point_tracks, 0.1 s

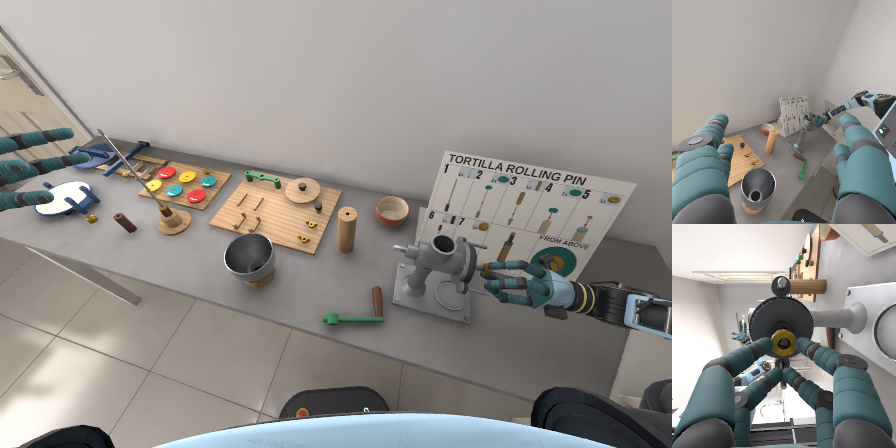R 331 115 531, -95 -20 22, 6 62 78, 22, tips 19 -19 131, 19 19 131, -19 5 130, -19 -8 130. L -370 -80 326, 91 -27 30, 40 54 -74, 112, tips 19 66 131, 19 -66 131, -19 -66 131, -19 66 131. Base. Camera 1442, 0 -61 -79
0: (557.1, 292.3, 0.504)
1: (496.0, 273.0, 0.515)
2: (487.4, 282.0, 0.548)
3: (0.019, -0.019, 0.131)
4: (0.019, 0.019, 0.131)
5: (-0.019, 0.005, 0.130)
6: (-0.019, -0.008, 0.130)
10: (-79.8, 182.2, 0.291)
11: (24.3, 182.8, 0.278)
12: (69.3, 145.4, 0.375)
13: (0.019, 0.066, 0.131)
14: (0.019, -0.066, 0.131)
15: (-0.019, -0.066, 0.131)
16: (-0.019, 0.066, 0.131)
base: (0.000, 0.000, 0.000)

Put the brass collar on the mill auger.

0: (552.9, 291.5, 0.506)
1: (490.5, 274.0, 0.522)
2: (485.2, 279.7, 0.543)
3: (0.019, -0.015, 0.130)
4: (0.020, 0.013, 0.129)
5: (-0.019, 0.001, 0.128)
6: (-0.019, -0.004, 0.129)
10: (-79.5, 182.3, 0.291)
11: (24.4, 182.6, 0.278)
12: (69.5, 145.4, 0.375)
